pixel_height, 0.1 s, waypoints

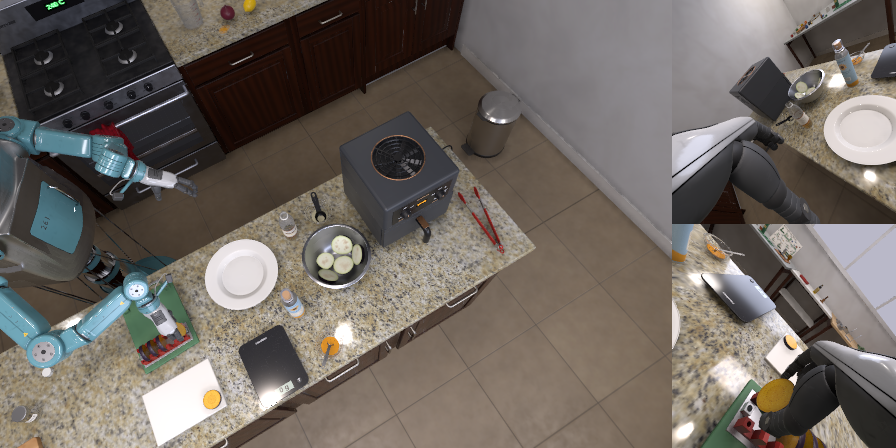R -625 1319 264, -6 100 -5, 52 -1 -85, 34, tips 16 12 125, 15 80 126, 6 43 71. L -606 1119 655, 0 100 0, -99 0 -12, 96, tips 15 12 123, 21 -106 124, 4 -106 125. Base. Camera 1418, -7 90 43, 100 8 0

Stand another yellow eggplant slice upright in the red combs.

R172330098491499515497t499502500i500498500m500500500 L176195299 B500500500
